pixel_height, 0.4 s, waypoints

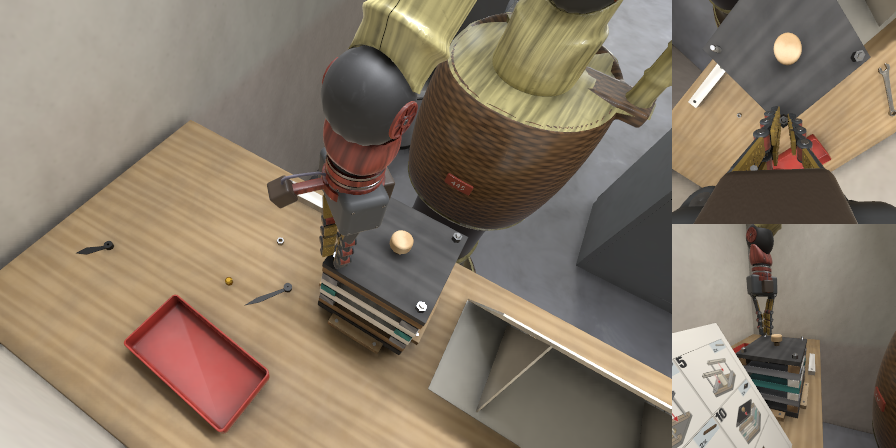R 46 497 279, 0 100 1, 32 1 -95, 12. Base. Camera 695, 7 83 55, 100 -8 0

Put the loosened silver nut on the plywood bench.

R337244215500502500497 B500500500
